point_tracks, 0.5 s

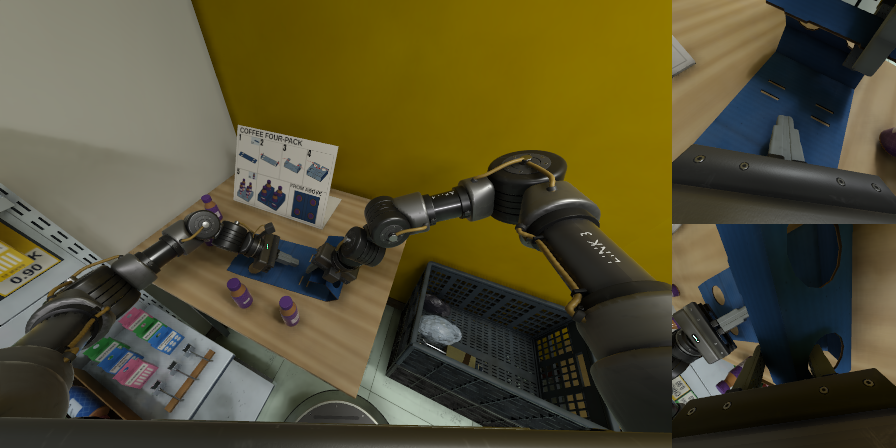R -49 143 634, -52 45 72, 80 56 22, 50. L -135 124 723, 77 43 47, 1 74 -68, 0. Base. Head 1 47. Camera 630, 0 -69 -73
0: (340.4, 259.5, 0.547)
1: (307.4, 267.3, 0.626)
2: (327.7, 279.9, 0.642)
10: (258.6, 247.7, 0.667)
11: (292.9, 264.2, 0.717)
12: (293.7, 258.9, 0.730)
base: (0.000, 0.000, 0.000)
head: (0.018, 0.817)

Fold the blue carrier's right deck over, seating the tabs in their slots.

0: (343.3, 256.9, 0.537)
1: (309.5, 265.3, 0.616)
2: (330.0, 278.1, 0.632)
10: (259.1, 249.2, 0.671)
11: (292.9, 266.0, 0.721)
12: (293.6, 260.6, 0.735)
